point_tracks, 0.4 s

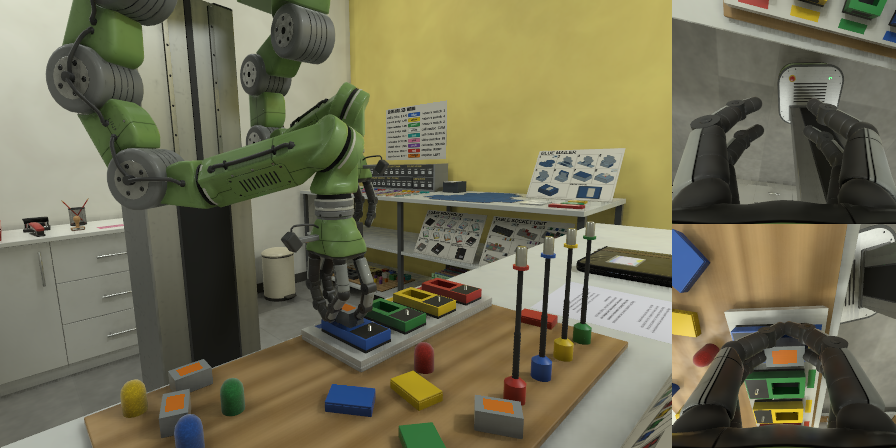R 3 136 616, 3 99 17, -64 -11 76, 0, tips 18 -4 146, 18 6 147, -18 30 146, -18 -29 146. L 37 -3 867, 3 99 17, -64 15 -75, 49, tips 18 33 147, 18 -32 147, -18 -32 147, -18 32 147. Base. Camera 1057, -3 -99 -17
0: (334.2, 234.3, 0.596)
1: (340.8, 310.5, 0.608)
2: (332.7, 307.0, 0.623)
3: (0.018, -0.004, 0.146)
4: (0.018, 0.006, 0.147)
5: (-0.018, 0.030, 0.146)
6: (-0.018, -0.029, 0.146)
10: (350.2, 167.0, 0.848)
11: (341.9, 223.8, 0.841)
12: (360.8, 219.2, 0.894)
13: (0.018, 0.033, 0.147)
14: (0.018, -0.032, 0.147)
15: (-0.018, -0.032, 0.147)
16: (-0.018, 0.032, 0.147)
base: (0.000, 0.000, 0.000)

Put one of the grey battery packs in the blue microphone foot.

0: (333.9, 240.5, 0.597)
1: (340.7, 316.5, 0.609)
2: (332.5, 312.8, 0.625)
3: (0.018, 0.014, 0.136)
4: (0.018, -0.021, 0.131)
5: (-0.018, 0.004, 0.138)
6: (-0.018, -0.003, 0.137)
10: (350.1, 167.0, 0.847)
11: (341.8, 223.8, 0.841)
12: (360.8, 219.2, 0.894)
